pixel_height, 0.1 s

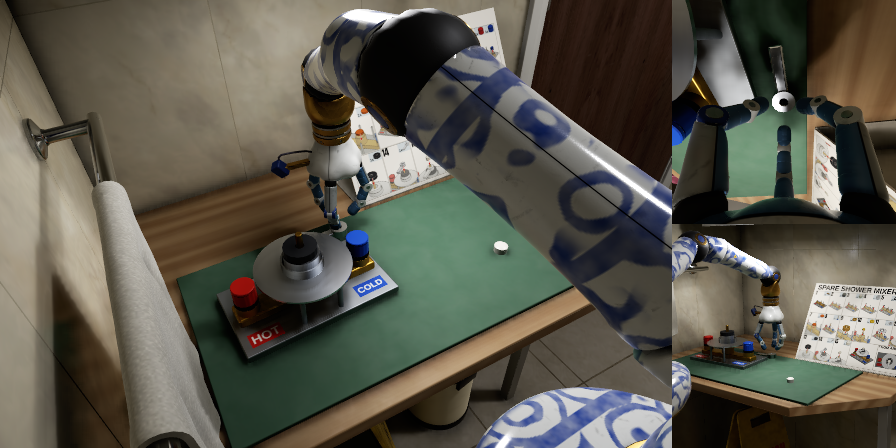R -29 512 654, 0 100 0, 18 0 98, 36, tips 0 -28 146, 22 12 146, -22 13 145. Camera 566, -4 64 77, 100 6 0

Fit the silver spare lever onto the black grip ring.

R337212052500500500507t500499501i504502501m496502501
